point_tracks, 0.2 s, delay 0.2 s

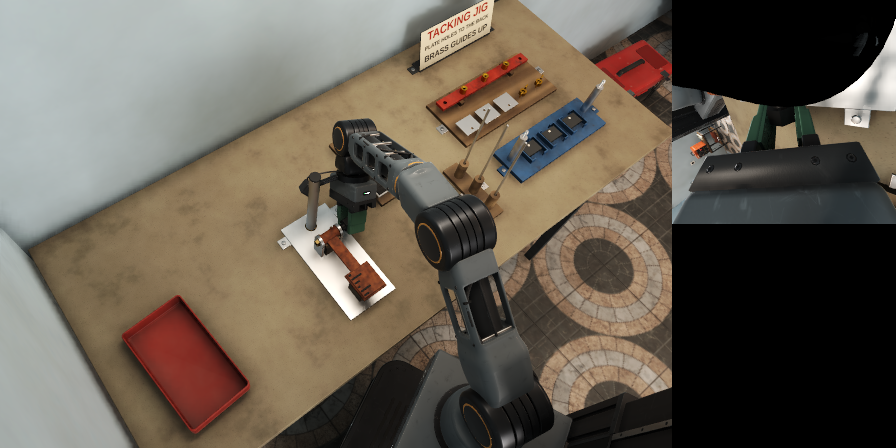R 32 0 1179, -3 91 42, -55 -37 75, 25. Base. Camera 1088, 8 -47 -88
0: (352.5, 169.0, 1.128)
1: (356.4, 227.0, 1.162)
2: (344.2, 219.1, 1.196)
base: (0.000, 0.000, 0.000)

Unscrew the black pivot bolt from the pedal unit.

0: (378.5, 193.6, 1.091)
1: (355.6, 233.1, 1.177)
2: (339.9, 210.8, 1.184)
base: (0.000, 0.000, -0.001)
